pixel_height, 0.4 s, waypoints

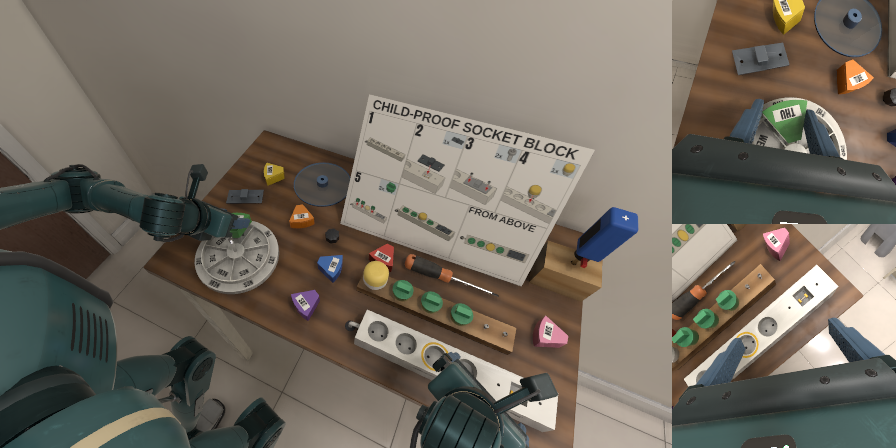R 214 567 90, 47 82 32, 59 -2 -81, 110. L -237 628 459, 27 79 55, 90 0 -44, 53. Base. Camera 692, -1 82 57, 100 1 0

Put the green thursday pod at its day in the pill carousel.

R483393125 L232221058499498501498 B500500500
